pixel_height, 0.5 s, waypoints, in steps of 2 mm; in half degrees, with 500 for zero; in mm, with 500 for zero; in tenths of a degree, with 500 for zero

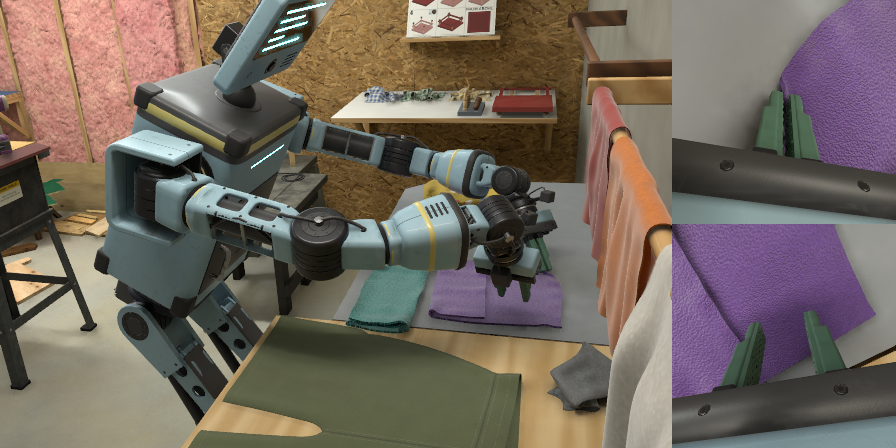R 305 617 1112, 26 88 39, 84 -1 -55, 37. L 416 653 1287, 22 75 -62, -94 0 -33, 5. Base. Camera 1512, -3 38 93, 100 7 0

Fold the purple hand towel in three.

R513291447500499501500 L541267427501500500501 B501500500
